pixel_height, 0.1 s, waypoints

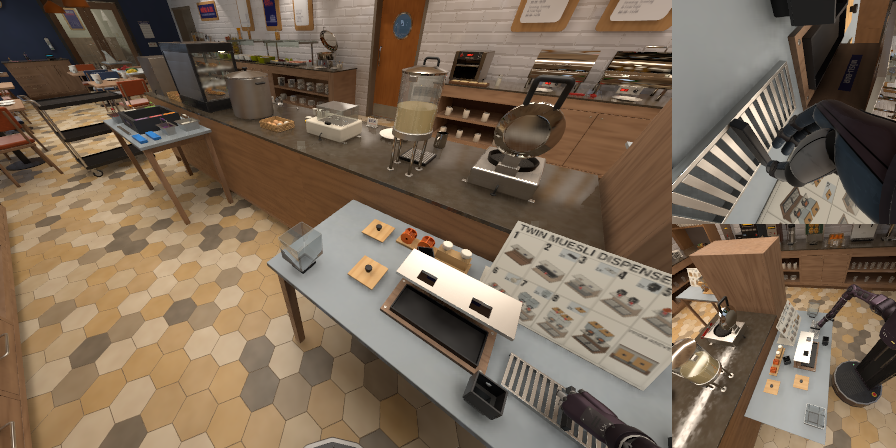R 551 652 112, 64 71 27, -57 21 80, 14, tips 13 26 104, 20 52 105, 5 53 105, -9 34 55, -18 33 49. Base. Head 10 41. Camera 719, 0 65 76, 100 0 0

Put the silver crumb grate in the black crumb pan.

R576410060500500500504t500497500i500504500m500503500r500500500l501500499 B500500500
